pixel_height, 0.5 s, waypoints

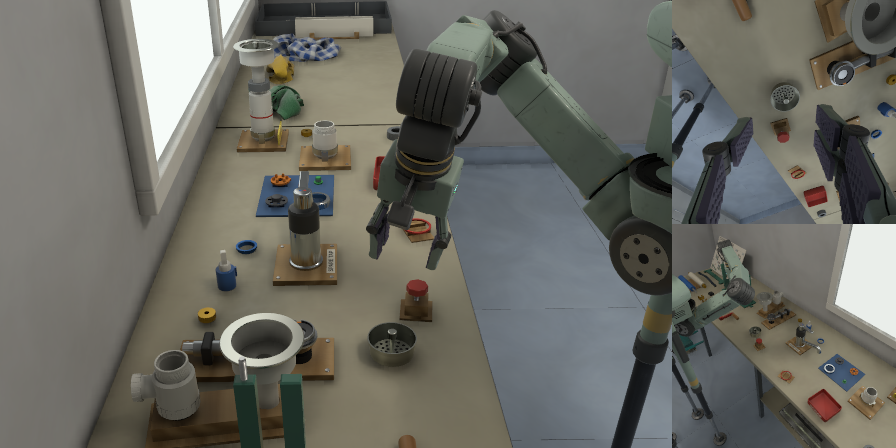R 81 466 745, -7 95 29, -92 -17 35, 60. Base. Camera 738, -1 50 87, 100 2 0

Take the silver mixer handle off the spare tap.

R367217259506602542500
